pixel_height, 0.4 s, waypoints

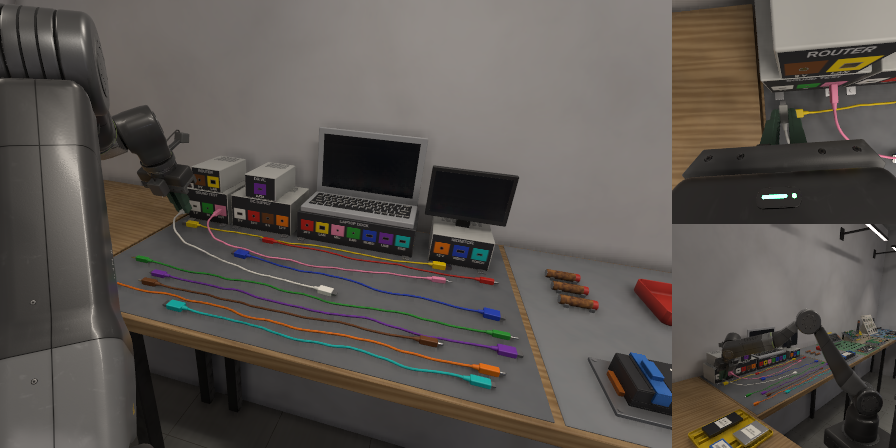R -355 340 827, 11 90 42, 97 0 -26, 12. Base. Camera 392, 2 40 92, 100 -6 0

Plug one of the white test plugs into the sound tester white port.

R185205050501502500488 B500500500
